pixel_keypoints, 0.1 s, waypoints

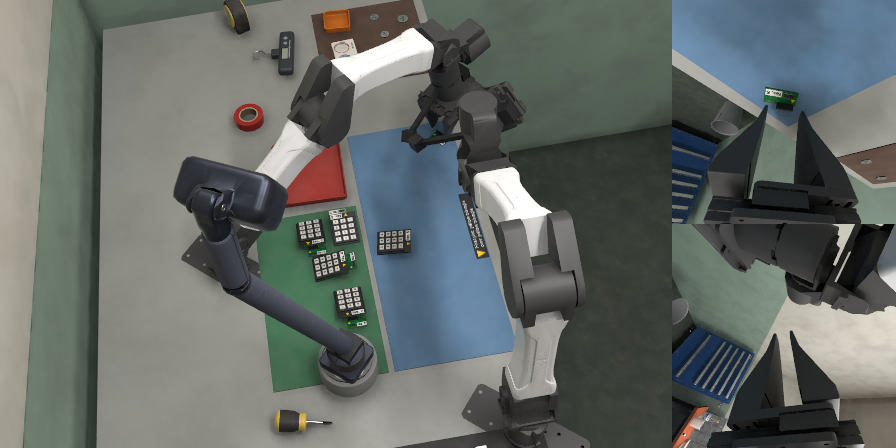R 249 -229 1454, 33 -70 63, -61 -67 -43, 15. L 211 -194 1674, 26 38 89, -70 -57 44, 36. Camera 1316, -8 -56 -83

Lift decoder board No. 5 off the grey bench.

R624369500644313499635296501 L593313503592348503613369503
